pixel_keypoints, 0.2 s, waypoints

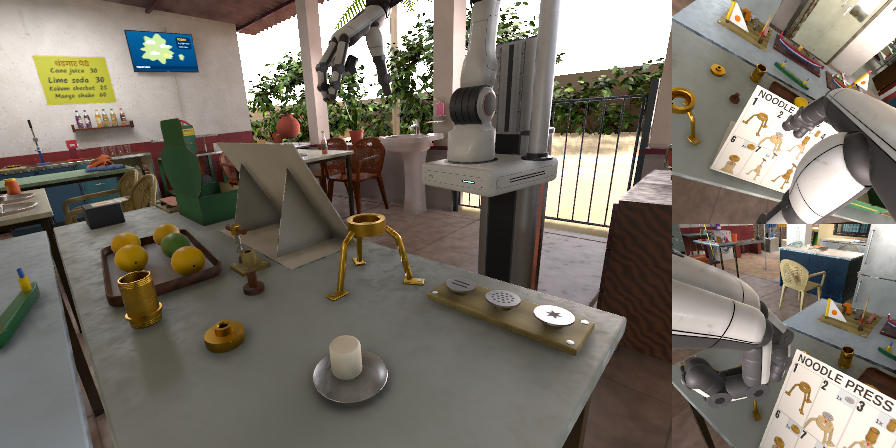R 57 -324 841, 9 95 30, -88 22 -42, 136, tips 21 -16 175, 33 148 177, 9 149 178, -14 57 95, -31 55 88. Base. Camera 1115, -9 -95 -30

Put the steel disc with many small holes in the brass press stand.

R520217502t500500500i500501500m500500500r500501499l501500497 B508504500
